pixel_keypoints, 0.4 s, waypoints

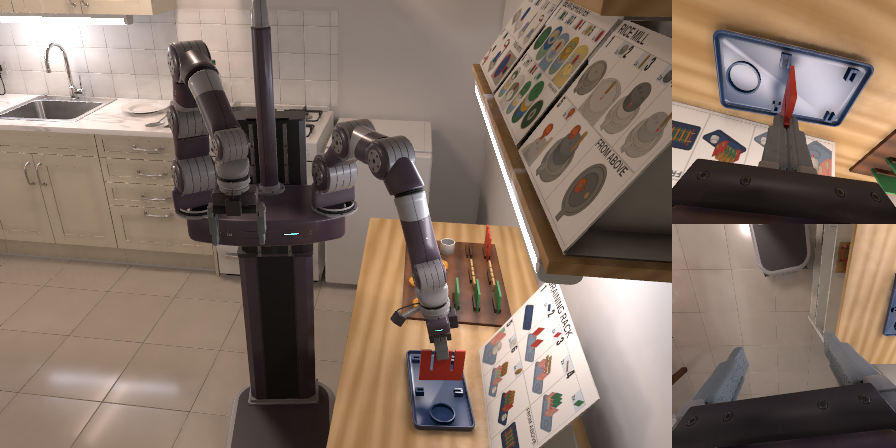R -221 32 1260, 0 89 46, 100 -1 3, 94. L 250 303 1303, 21 86 46, 2 -47 88, 5. Base. Camera 998, 0 -89 -46

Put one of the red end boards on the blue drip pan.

R399448501378520501428519500 L597637497602693494604700499 B500500500
